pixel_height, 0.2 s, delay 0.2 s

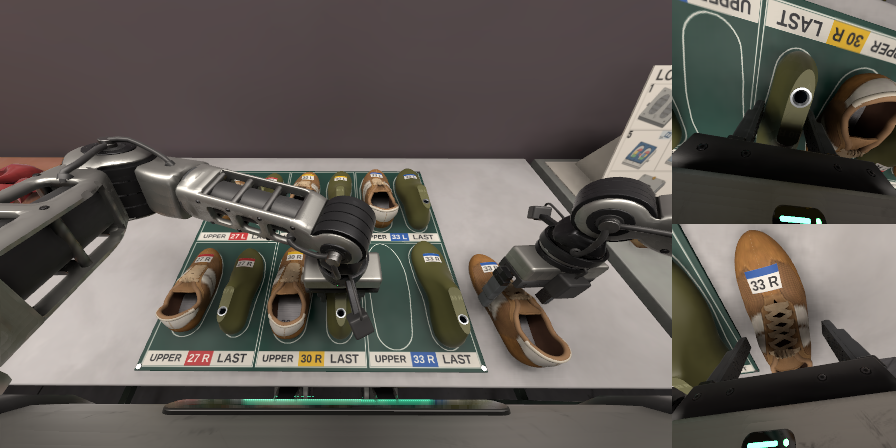R 327 406 141, 0 99 -16, 100 0 4, 100. L 9 413 148, 0 100 0, -100 0 0, 53. Base. Head 0 53. Camera 447, 0 80 61, 100 0 0

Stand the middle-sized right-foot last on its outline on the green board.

R508300023500501500473 L340296023500500500512 B500500500
